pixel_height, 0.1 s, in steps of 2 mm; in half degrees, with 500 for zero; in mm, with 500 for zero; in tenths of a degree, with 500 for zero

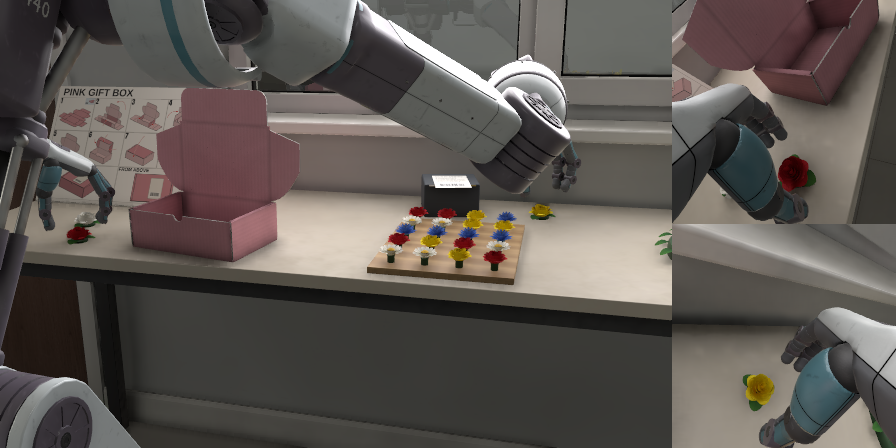R 433 370 1567, -1 100 -1, 84 1 55, 83, tips 21 5 154, 29 109 155, 6 108 154. L -526 398 1465, 0 100 0, -88 0 -48, 81, tips 22 -7 153, 30 -107 155, 6 -108 155. Base. Camera 1199, 0 28 96, 100 2 0

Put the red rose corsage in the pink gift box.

R542196399501500499493t500503500i500495500m500495500 L078227389501500500492t500497500i500505500m500505500 B500500500
